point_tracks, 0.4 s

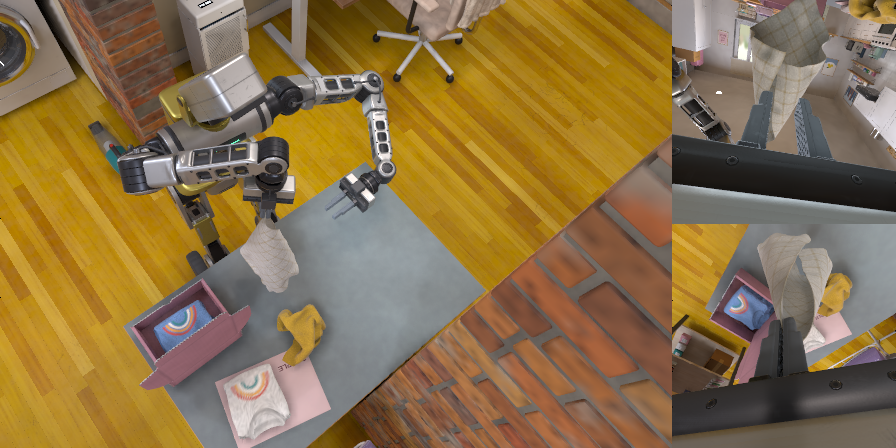R -166 -28 1226, -19 53 83, 98 6 19, 2. L -10 -38 1531, -76 58 -29, 64 72 -27, 24. Base. Camera 1546, 8 -42 -90
0: (269.0, 180.8, 1.127)
1: (259.8, 211.0, 1.224)
2: (269.2, 211.6, 1.228)
10: (362.1, 187.1, 1.565)
11: (336.3, 215.4, 1.525)
12: (326.6, 204.7, 1.536)
base: (0.000, 0.000, 0.000)

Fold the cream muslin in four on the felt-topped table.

0: (273.7, 179.7, 1.126)
1: (267.1, 212.6, 1.221)
2: (275.3, 210.7, 1.228)
10: (360.2, 188.9, 1.567)
11: (334.1, 216.4, 1.524)
12: (324.6, 205.6, 1.536)
